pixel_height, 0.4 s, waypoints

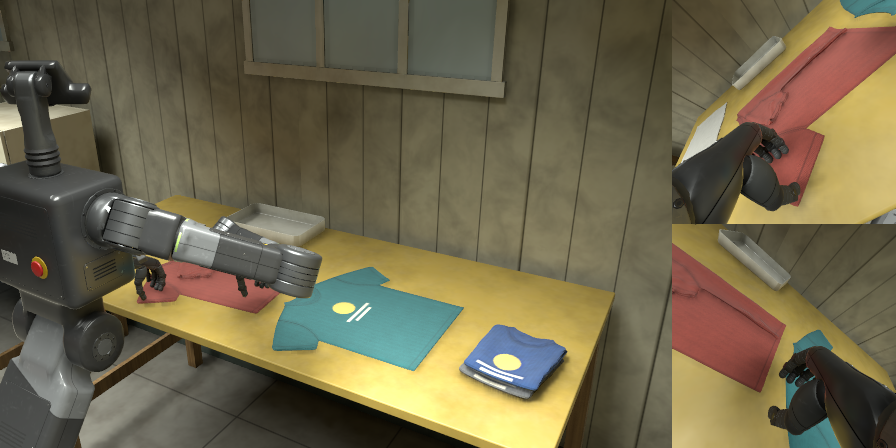R -238 813 1486, 0 100 0, 51 0 86, 43, tips 15 18 124, 21 76 125, 4 76 125, -13 77 121, -27 79 109. L -545 883 1600, 0 100 1, -52 1 -86, 44, tips 15 -17 124, 21 -76 125, 4 -77 125, -12 -77 121, -28 -79 109. Base. Camera 905, -1 39 92, 100 2 0

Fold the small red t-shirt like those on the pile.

R251286093500500500501t500500500i500500500m500500500r500500500l500501500 L151292016500500500499t500500500i500501500m500500500r500500500l500500500 B500500500
